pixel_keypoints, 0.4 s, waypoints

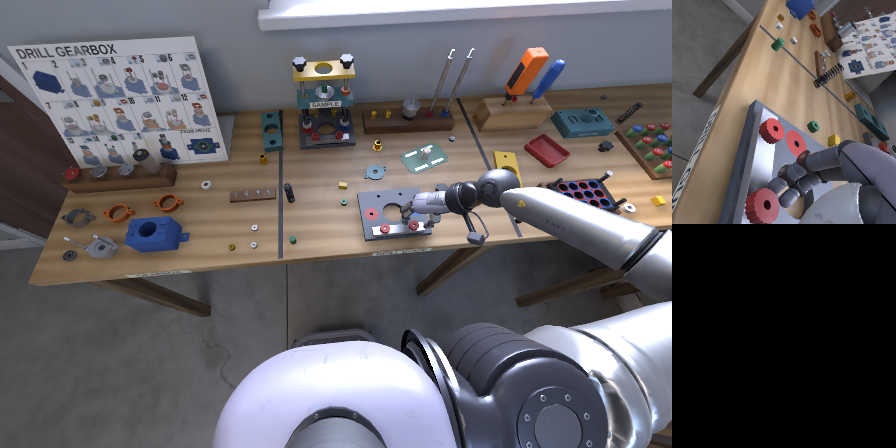R 198 -4 644, 1 45 89, -94 -31 17, 34, tips 12 16 104, 20 63 106, 6 62 105, -9 34 55. Base. Head -6 63. Camera 614, 0 -46 -89

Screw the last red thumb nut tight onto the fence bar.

R595456500587492513571501487t500500500i500500500m500500500r500500499 B500500500 E500499
